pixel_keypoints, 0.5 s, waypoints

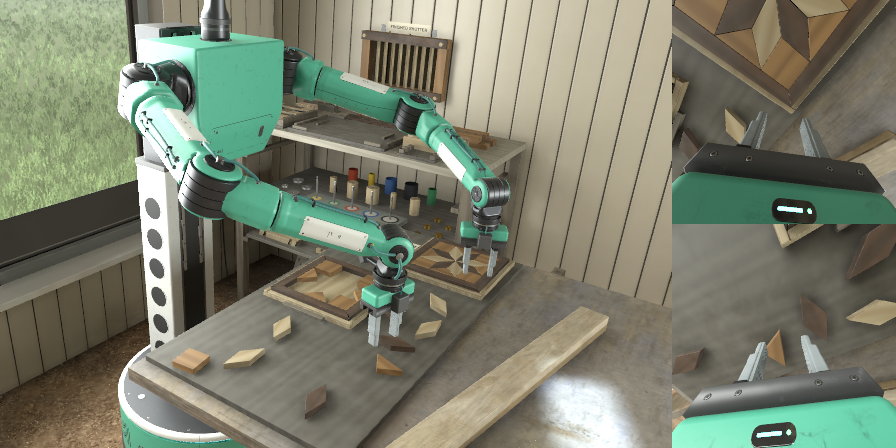R 101 234 1293, -5 92 39, 75 -22 62, 50. L 360 116 1554, -6 92 39, 99 10 -10, 50. Base. Camera 1511, 5 -92 -39

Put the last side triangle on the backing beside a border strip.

R553615475535698476560681475 L647502500 B500500500
